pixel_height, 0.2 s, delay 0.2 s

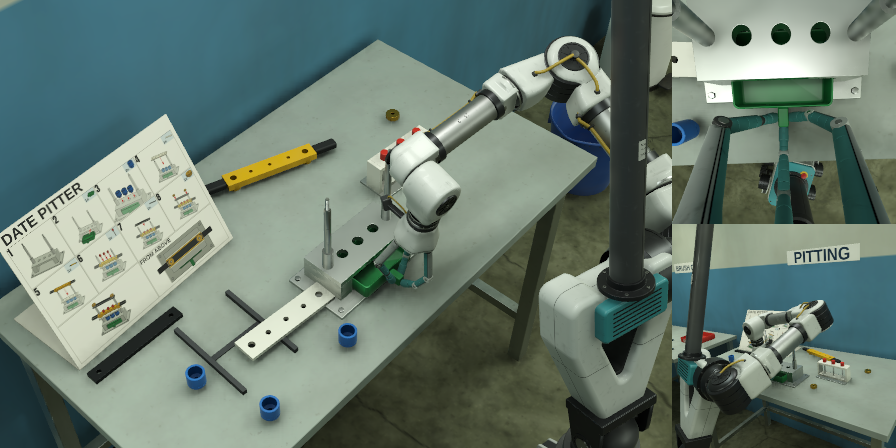R 125 1466 1205, -14 98 14, 96 10 28, 12, tips 0 -14 199, 12 5 199, -9 5 199. Base. Camera 1503, 0 74 68, 100 0 0

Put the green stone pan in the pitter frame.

R385268035500500501488t501519493i477480487m511491495 B500500500
